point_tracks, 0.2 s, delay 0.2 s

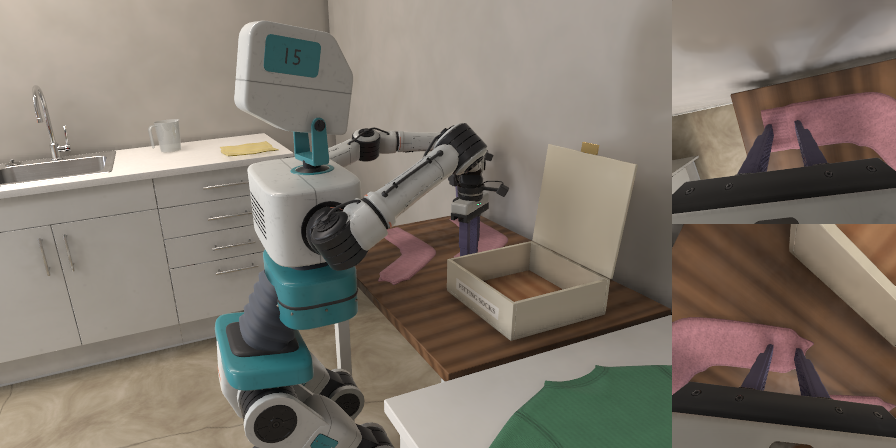R 367 85 1429, 6 94 34, -64 30 -70, 40. L 427 -20 1705, 14 92 37, 28 32 -90, 40. Base. Camera 1403, -6 -94 -34
0: (469.1, 212.8, 1.387)
1: (472.9, 250.2, 1.450)
2: (462.8, 257.6, 1.408)
10: (463.1, 182.4, 1.661)
11: (469.6, 219.8, 1.677)
12: (460.3, 214.2, 1.732)
base: (0.000, 0.000, 0.000)

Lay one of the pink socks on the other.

0: (469.8, 214.5, 1.393)
1: (471.9, 252.9, 1.448)
2: (465.5, 257.6, 1.421)
10: (463.9, 185.0, 1.657)
11: (468.4, 221.3, 1.685)
12: (462.9, 217.9, 1.717)
